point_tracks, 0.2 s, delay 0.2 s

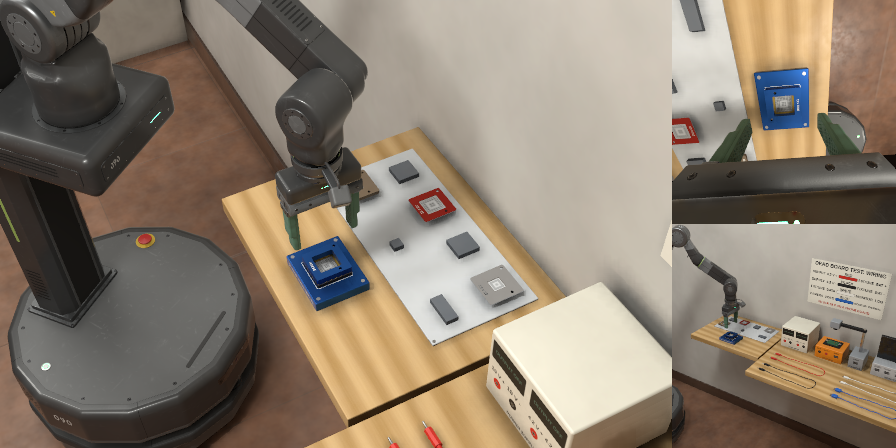R -18 7 1300, 5 69 72, -90 35 -27, 80. Camera 1054, -5 -69 -72
0: (317.0, 167.3, 1.213)
1: (353.3, 215.8, 1.314)
2: (291.1, 240.2, 1.287)

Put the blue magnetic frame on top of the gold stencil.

0: (316.1, 154.1, 1.195)
1: (352.8, 204.2, 1.296)
2: (289.7, 228.7, 1.269)
